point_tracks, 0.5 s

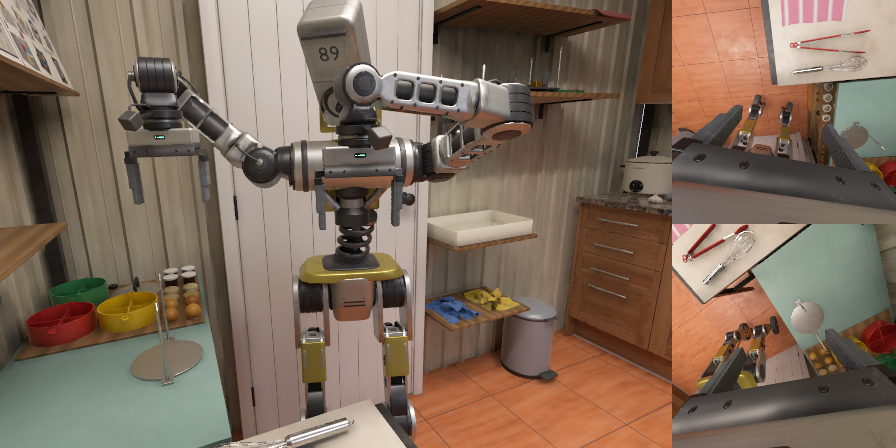R -304 -52 695, 3 97 23, -100 5 -7, 110. L 38 -6 617, 3 97 23, -100 5 -7, 110. Base. Camera 503, -3 -97 -23
0: (162.5, 128.4, 0.667)
1: (207.1, 193.6, 0.700)
2: (135.1, 196.6, 0.690)
10: (357.0, 144.8, 0.589)
11: (318.7, 220.9, 0.613)
12: (396.9, 217.2, 0.622)
base: (0.000, 0.000, 0.000)

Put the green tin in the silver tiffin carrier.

0: (162.7, 128.4, 0.667)
1: (207.2, 193.6, 0.700)
2: (135.3, 196.5, 0.690)
10: (357.6, 144.8, 0.589)
11: (319.2, 220.8, 0.613)
12: (397.4, 217.3, 0.622)
base: (0.000, 0.000, -0.203)
